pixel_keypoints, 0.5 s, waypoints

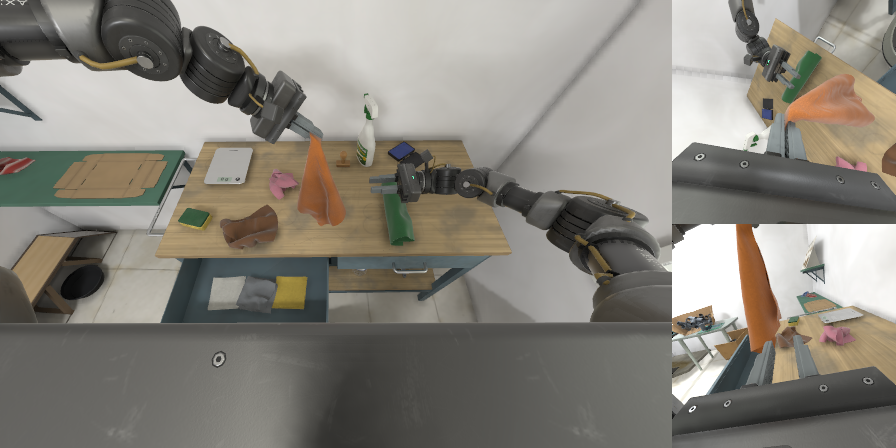R 111 -114 653, -100 5 3, -3 -86 51, 27. L -45 -194 485, 68 20 70, -65 59 47, 2. Base. Head 0 59. Camera 1573, 0 -52 -86

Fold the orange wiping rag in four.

R562440501523454488521435489 L429317499476369496481361502
